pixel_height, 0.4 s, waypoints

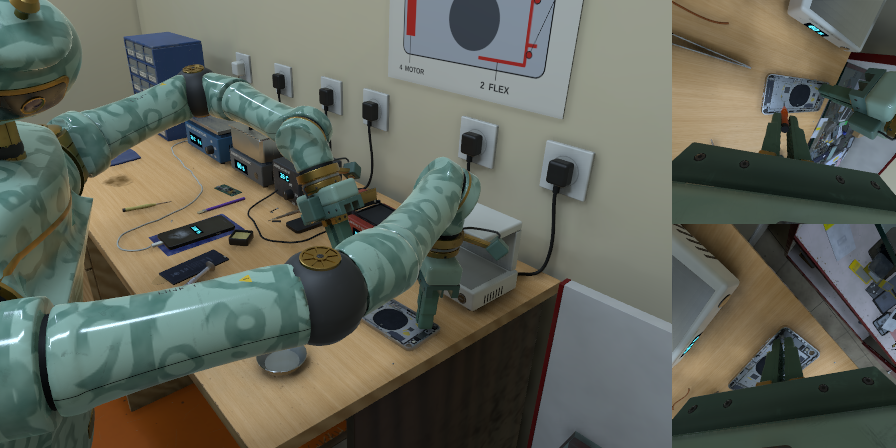R 123 508 668, -8 100 -2, 10 -1 -100, 4. L 11 450 747, 32 87 -38, 57 -50 -66, 10. Base. Camera 529, -1 46 89, 100 2 0

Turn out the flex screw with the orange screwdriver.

R423317025501500498505 L348256083500499501491 B500500501
